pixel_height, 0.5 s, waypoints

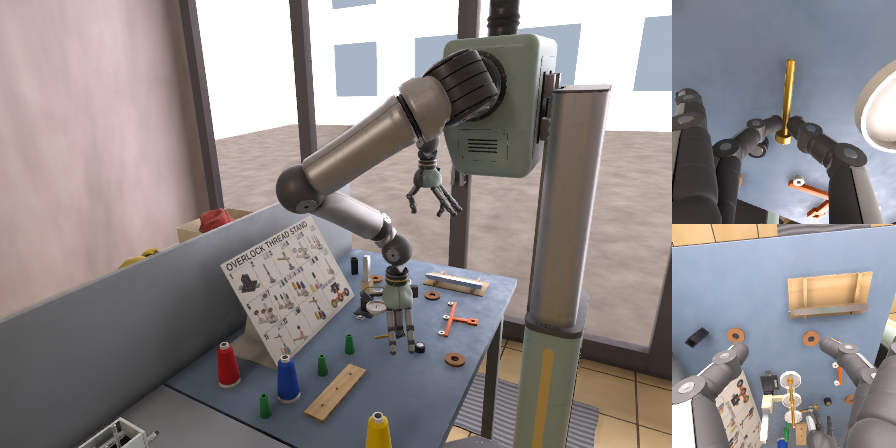R 283 454 1401, 0 100 0, 85 0 -52, 69, tips 0 -44 145, 23 103 129, 0 43 147, -23 100 132. L 131 659 1005, 0 100 -1, -2 1 100, 2, tips 0 12 145, 23 -84 143, 0 -8 147, -23 -82 143. Base. Camera 701, -2 33 94, 100 5 0

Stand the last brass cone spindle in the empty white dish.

R426210247500500500499t500500500i500499500r500503497 L397329052500500500498t500494498i500495497m500510496r500503502 B499500500
